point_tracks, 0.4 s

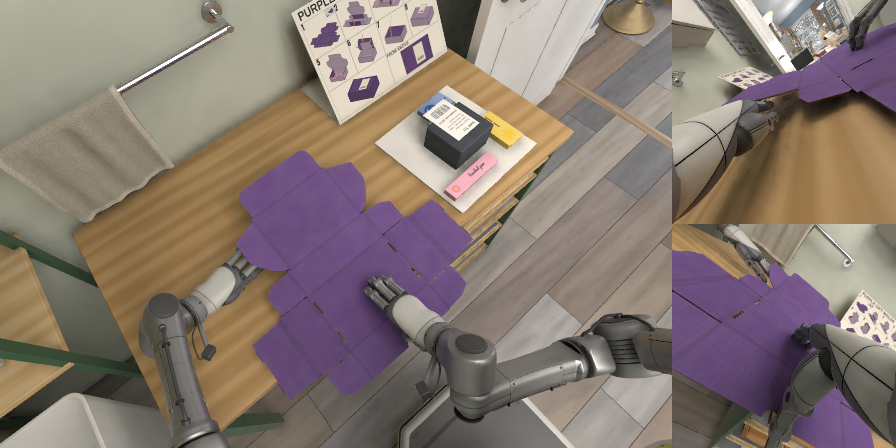R 128 210 833, -7 27 96, -63 -76 17, 104, tips 6 -33 119, 25 138 117, 6 140 116, -11 136 115. L -203 144 899, 30 11 95, -49 87 6, 38, tips 31 -105 101, 28 -153 107, 5 -166 110, -19 -156 105. Base. Camera 1627, -9 -44 -89
0: (406.3, 316.3, 0.718)
1: (411.4, 340.7, 0.822)
2: (374.7, 295.8, 0.843)
3: (0.006, -0.033, 0.119)
4: (0.025, 0.138, 0.117)
5: (0.006, 0.140, 0.116)
6: (-0.011, 0.136, 0.115)
10: (219.9, 286.0, 0.785)
11: (243.8, 294.1, 0.901)
12: (255.5, 273.0, 0.897)
13: (0.031, -0.105, 0.101)
14: (0.028, -0.153, 0.107)
15: (0.005, -0.166, 0.110)
16: (-0.019, -0.156, 0.105)
base: (0.000, 0.000, 0.000)

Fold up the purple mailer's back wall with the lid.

0: (403.3, 314.1, 0.731)
1: (411.8, 341.3, 0.830)
2: (374.7, 297.3, 0.859)
3: (0.006, -0.033, 0.118)
4: (0.025, 0.130, 0.122)
5: (0.007, 0.124, 0.126)
10: (217.6, 288.1, 0.747)
11: (242.5, 298.7, 0.861)
12: (257.6, 278.3, 0.857)
14: (0.029, -0.157, 0.101)
base: (0.000, 0.000, 0.001)
